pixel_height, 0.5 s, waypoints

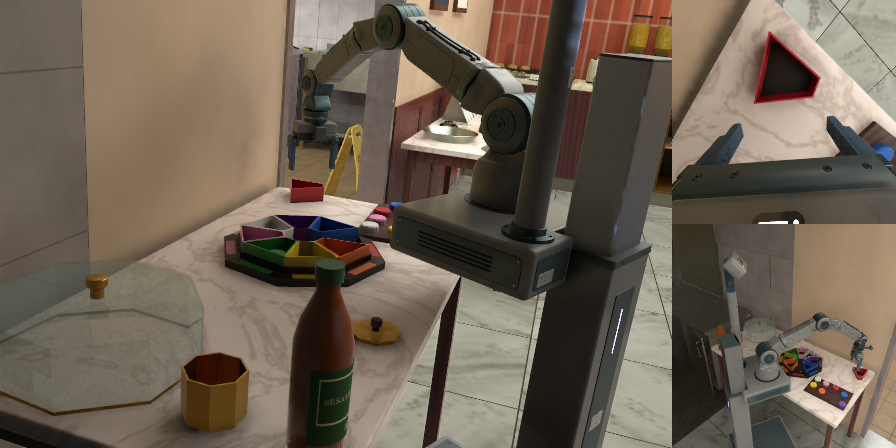R -30 428 1823, 0 100 -1, 91 0 42, 110. Base. Camera 541, 3 31 95, 100 -8 0

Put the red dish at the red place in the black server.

R308167093500536500500 B500500500
